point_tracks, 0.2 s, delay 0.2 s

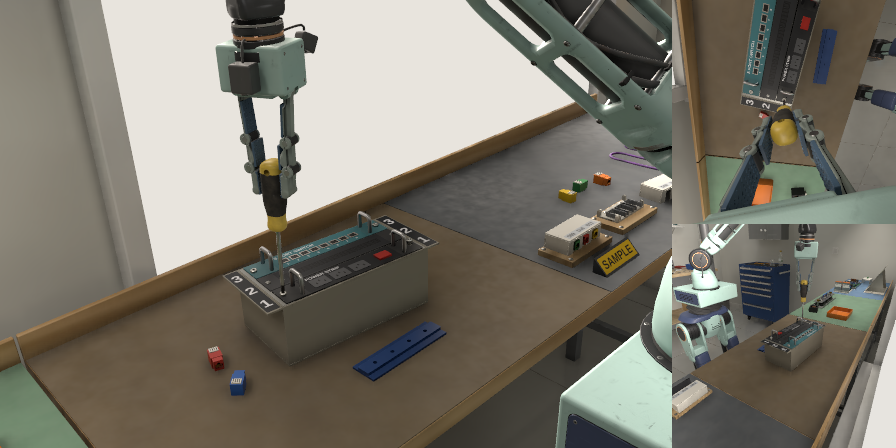R -84 -61 941, 6 90 43, 89 14 -42, 31. Base. Camera 639, -6 -90 -44
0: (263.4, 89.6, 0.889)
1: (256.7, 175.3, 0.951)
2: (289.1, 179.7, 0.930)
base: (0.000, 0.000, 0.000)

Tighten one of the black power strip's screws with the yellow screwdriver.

0: (264.3, 93.6, 0.887)
1: (273.5, 178.8, 0.947)
2: (274.8, 184.2, 0.929)
